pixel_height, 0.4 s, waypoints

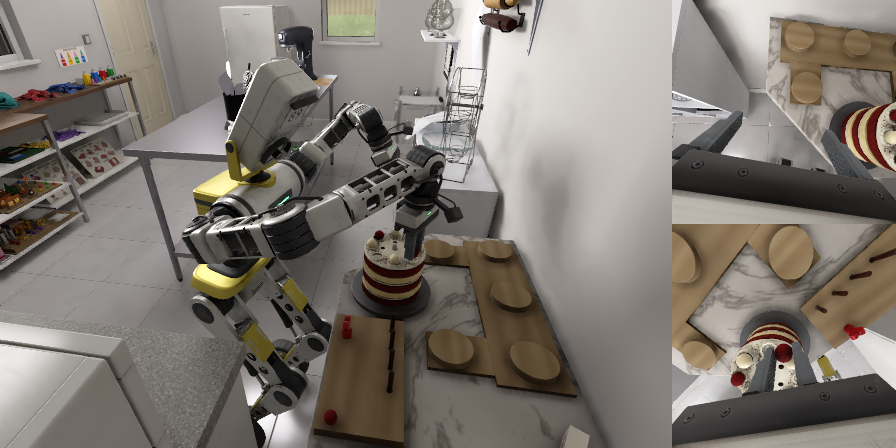R 171 484 659, 0 100 0, -63 0 -78, 23. L 194 478 1000, 47 87 -16, -32 0 -95, 110. Base. Camera 676, 0 53 85, 100 0 0

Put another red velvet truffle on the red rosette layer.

R412251164500500500499 L400181198 B500500500
